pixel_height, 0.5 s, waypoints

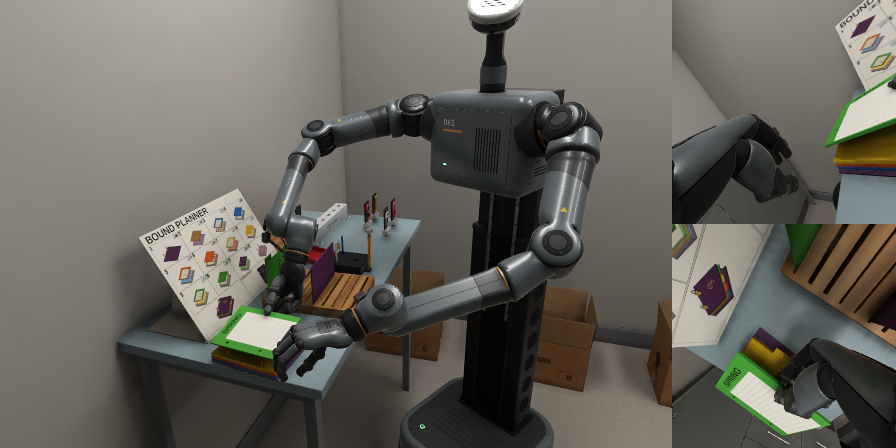R -187 560 907, -42 28 -87, 12 96 25, 0, tips 16 40 122, 24 55 124, 6 55 124, -14 43 56. L -113 561 710, -50 86 -4, 83 50 27, 26, tips 17 -26 124, 25 -68 125, 6 -68 125, -14 -68 121. Base. Camera 639, -2 35 94, 100 5 0

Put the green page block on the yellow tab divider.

R268321056501498503500t507536479i498479489m500481489r500500500 L291366078500500500499t500500500i500500500m500500500r500500500
